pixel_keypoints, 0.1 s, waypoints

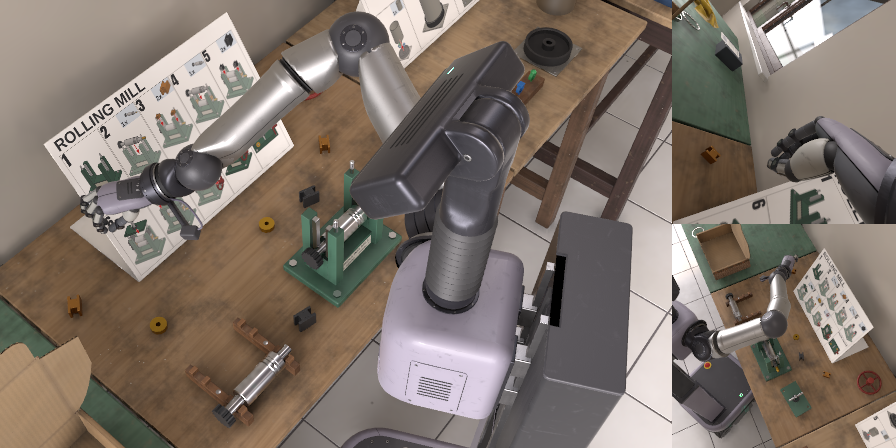R -362 4 1289, -42 48 77, -89 -7 -44, 0, tips 13 31 104, 18 44 104, 3 44 103, -11 67 102. Base. Camera 1241, 0 -59 -81

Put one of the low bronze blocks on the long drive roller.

R238490535261550538226554534t500484500i500519501m500519502r500497500 B500500500
